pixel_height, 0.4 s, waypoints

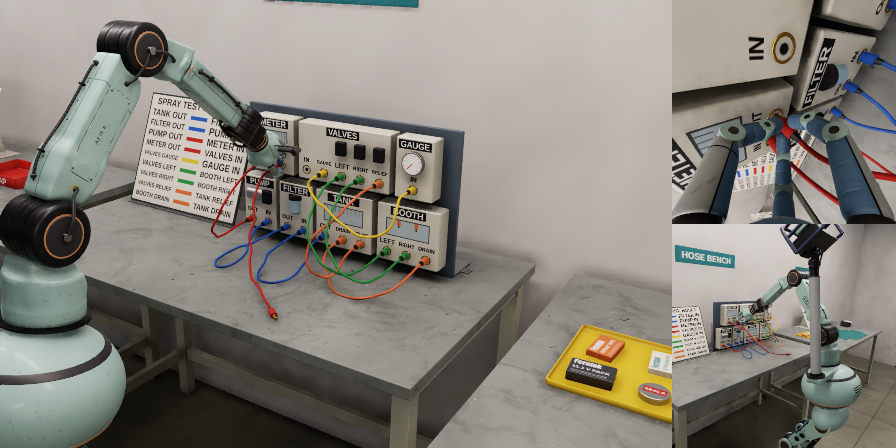R -150 515 1834, 24 60 76, -64 69 -34, 11, tips 0 -10 145, 13 6 147, -14 7 147. Base. Camera 748, 0 35 94, 100 -1 0

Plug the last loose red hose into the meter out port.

R276162236509511495489t500498502i490498495m509498496 B500500500
